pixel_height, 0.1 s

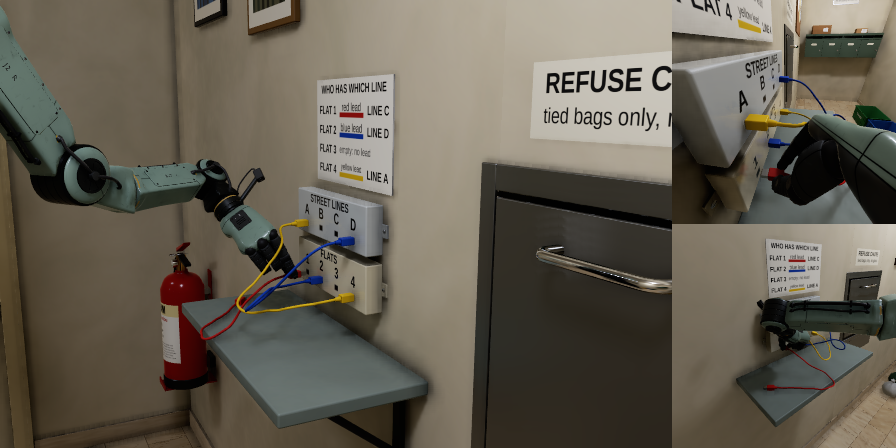R -98 333 1307, 54 82 18, 31 0 -95, 2, tips 19 41 149, 22 71 150, 8 54 75, -13 52 67. Camera 434, 0 18 98, 100 0 0

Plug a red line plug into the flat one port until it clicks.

R288269101501501497498t501511497i501489497m500500501r500500500
